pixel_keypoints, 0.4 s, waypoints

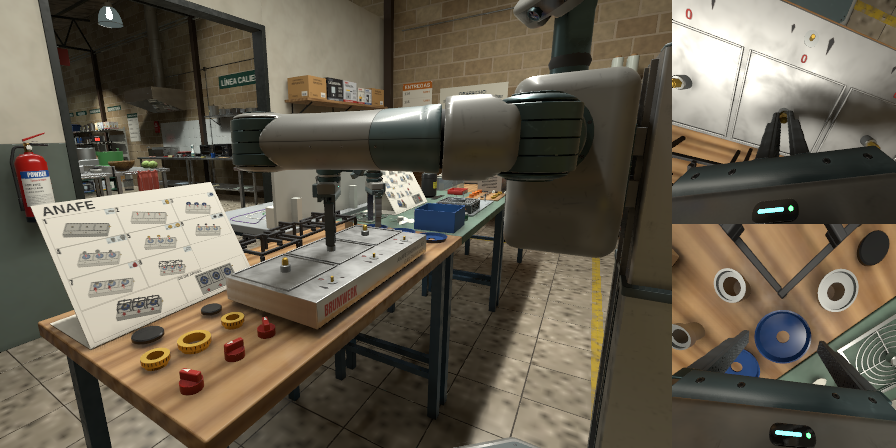R 159 -12 1506, 3 97 22, -13 -22 97, 128. L -15 45 1015, 2 97 23, -12 23 -97, 13. Base. Camera 375, -3 -97 -23

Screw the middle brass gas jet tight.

R537452499541500500533489500 L493459498491523511498521488 B500500500
